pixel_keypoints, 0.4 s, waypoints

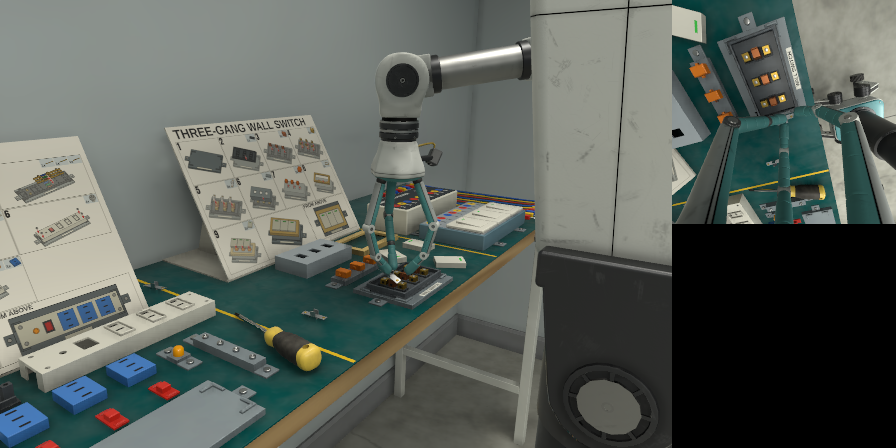R 94 67 862, -1 96 26, 12 26 -96, 13, tips 0 -2 198, 21 12 199, -11 6 199. Base. Camera 359, 1 -96 -27

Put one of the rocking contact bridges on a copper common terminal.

R562460531559560528559569534t500504498i500500500m507493497
